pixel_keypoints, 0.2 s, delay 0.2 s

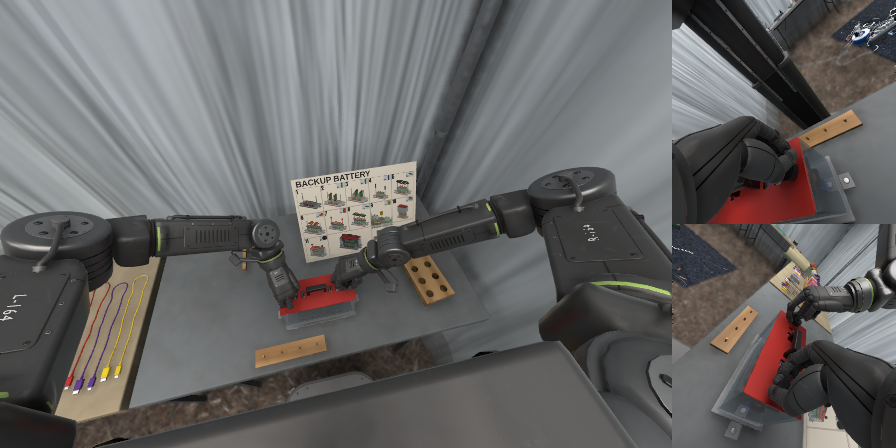R 30 170 641, 1 61 79, -100 2 -1, 7, tips 19 31 102, 20 46 103, 6 55 105, -8 36 47, -18 35 43. L -137 199 620, 1 60 80, -48 -70 53, 0, tips 24 -44 98, 20 -49 104, 5 -50 104, -8 -36 47, -18 -35 43. Base. Camera 754, 0 -61 -79

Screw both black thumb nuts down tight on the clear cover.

R510556504512590499507584511t496516494i498493498m499484495r500500499l501499501 L438579505450600508446614499t489512505i499501500m500501500r500500502l500500502 B500500501
